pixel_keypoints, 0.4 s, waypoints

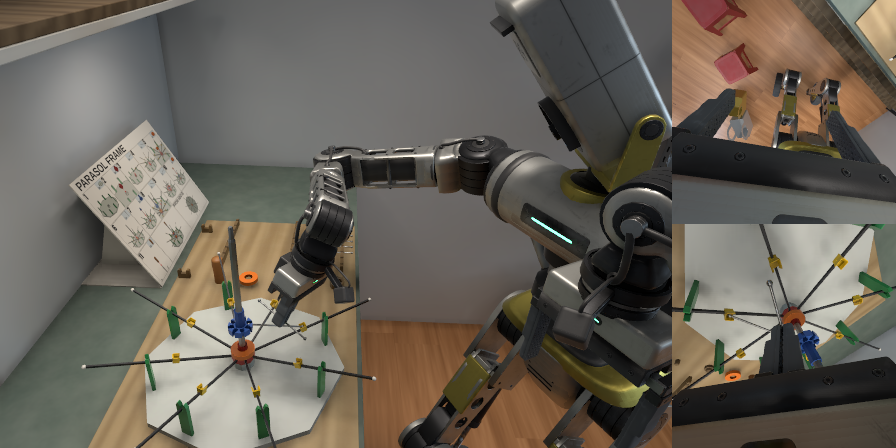R -96 163 800, -42 79 45, -47 24 -85, 2. L 246 169 470, -3 86 52, -43 -48 77, 110. Base. Camera 701, 3 -86 -52

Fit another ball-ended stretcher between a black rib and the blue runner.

R464585502438660491434667495 L777609500 B500500500
